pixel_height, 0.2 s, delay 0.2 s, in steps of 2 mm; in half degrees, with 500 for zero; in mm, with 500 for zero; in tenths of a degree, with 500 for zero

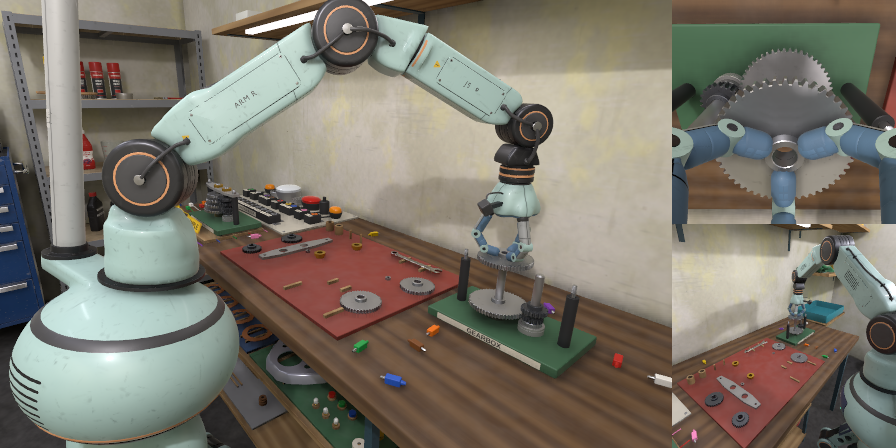R 331 297 732, 1 100 0, -13 0 99, 21, tips 0 -18 132, 16 10 132, -17 9 131. Base. Camera 1246, 0 30 95, 100 -1 0

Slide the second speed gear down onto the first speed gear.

R503260470500500500485t500524480i470481467m531484466 B500500500
